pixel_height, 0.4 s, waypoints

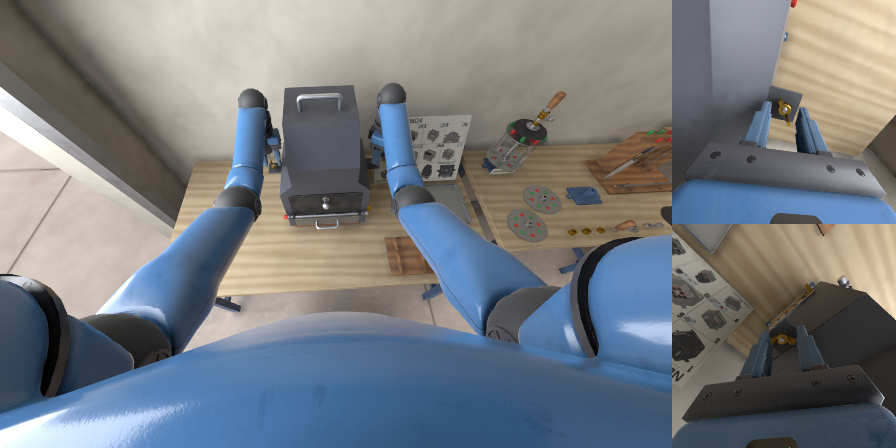R 155 605 607, 0 100 0, -47 0 -88, 36. L -234 616 596, 0 100 0, -99 -1 -15, 36. Base. Camera 905, 0 88 48, 100 0 0

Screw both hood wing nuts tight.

R375154301500423500500 L273164274500500500464 B500500500
